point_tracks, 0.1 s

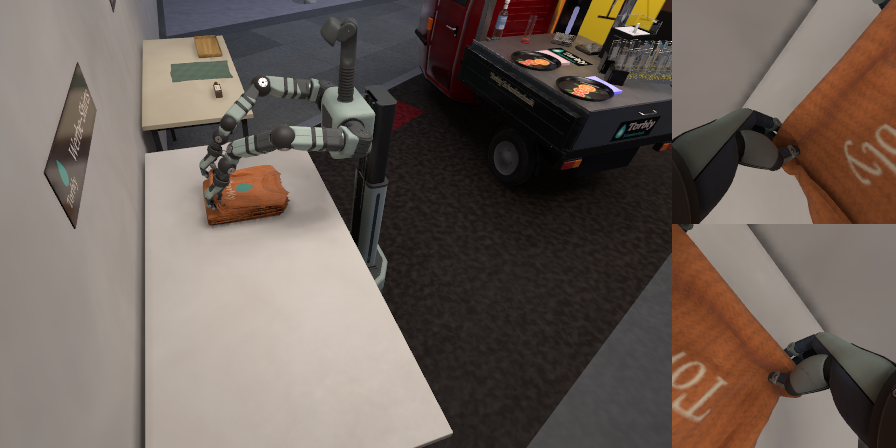R -558 -212 1809, 12 69 71, -94 31 -14, 3, tips 13 32 104, 21 47 105, 3 48 106, -11 43 102. L -494 -83 1676, 13 68 72, 94 -32 13, 2, tips 15 -34 104, 22 -49 106, 3 -48 105, -10 -47 102. Base. Camera 1196, 5 -73 -68
0: (201.8, 154.3, 1.724)
1: (213.7, 175.3, 1.811)
2: (208.7, 176.7, 1.808)
3: (0.013, 0.032, 0.104)
4: (0.021, 0.047, 0.105)
5: (0.003, 0.048, 0.106)
6: (-0.011, 0.043, 0.102)
10: (206.4, 181.4, 1.590)
11: (219.3, 202.2, 1.678)
12: (214.1, 203.9, 1.675)
13: (0.015, -0.034, 0.104)
14: (0.022, -0.049, 0.106)
15: (0.003, -0.048, 0.105)
16: (-0.010, -0.047, 0.102)
base: (0.000, 0.000, 0.000)

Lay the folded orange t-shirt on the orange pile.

0: (201.2, 154.6, 1.724)
1: (212.7, 175.6, 1.811)
2: (208.4, 176.9, 1.808)
3: (0.014, 0.041, 0.100)
4: (0.017, 0.043, 0.103)
5: (0.004, 0.046, 0.104)
6: (-0.010, 0.046, 0.102)
10: (205.7, 181.6, 1.590)
11: (218.4, 202.6, 1.678)
12: (213.7, 204.0, 1.675)
13: (0.014, -0.041, 0.101)
14: (0.017, -0.043, 0.103)
15: (0.003, -0.047, 0.104)
16: (-0.010, -0.048, 0.102)
